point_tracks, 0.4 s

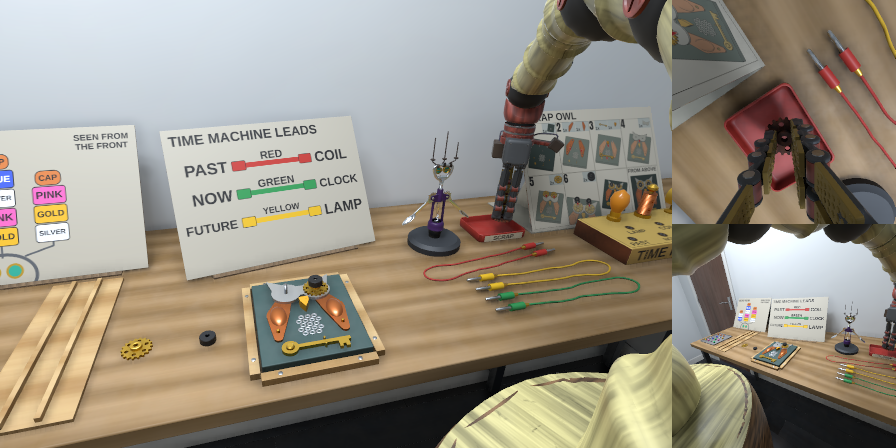R 399 -35 969, -1 90 44, -28 42 -86, 16. Base. Camera 463, 1 -89 -45
0: (511.6, 160.0, 0.916)
1: (501.1, 205.5, 0.984)
2: (502.2, 211.4, 0.953)
base: (0.000, 0.000, 0.000)

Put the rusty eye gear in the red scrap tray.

0: (510.2, 160.4, 0.917)
1: (499.8, 206.0, 0.984)
2: (500.8, 211.3, 0.957)
